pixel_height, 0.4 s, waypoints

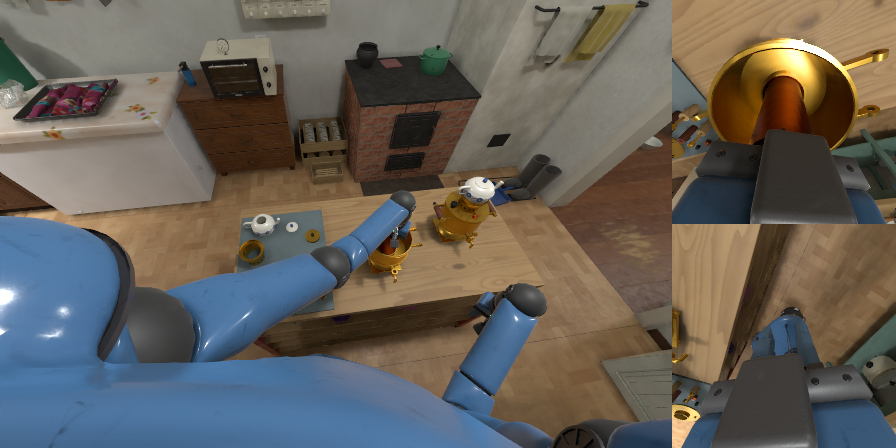R 440 775 182, 5 100 6, 70 1 -72, 32. L 199 781 458, 1 100 1, 92 0 -38, 15. Base. Head 14 56. Camera 945, 0 83 56, 100 0 0

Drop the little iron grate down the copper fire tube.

R479317169 L391228245500500500501 B500500500
